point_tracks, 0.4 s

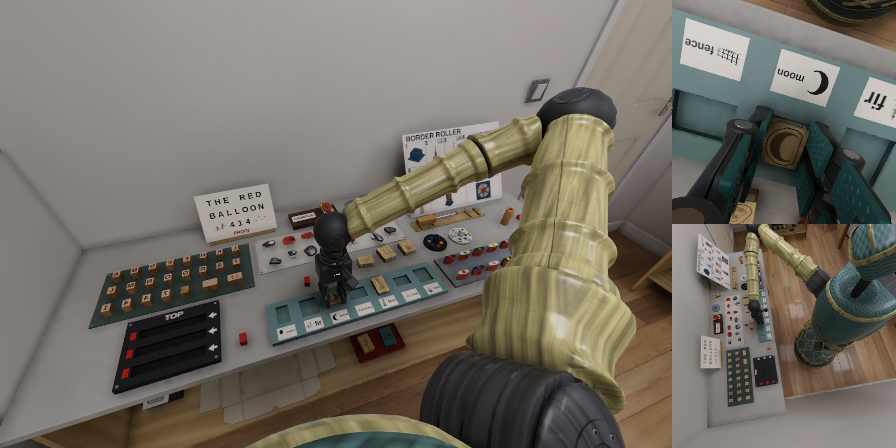R -6 191 779, 0 76 65, -95 21 -24, 31. Base. Head -40 40. Camera 681, 0 -76 -64
0: (332.5, 264.2, 0.702)
1: (341.7, 291.5, 0.786)
2: (323.6, 296.5, 0.773)
base: (0.000, 0.000, 0.000)
head: (-0.696, 0.701)

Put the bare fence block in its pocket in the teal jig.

0: (332.2, 264.1, 0.702)
1: (344.0, 290.7, 0.788)
2: (320.7, 297.2, 0.772)
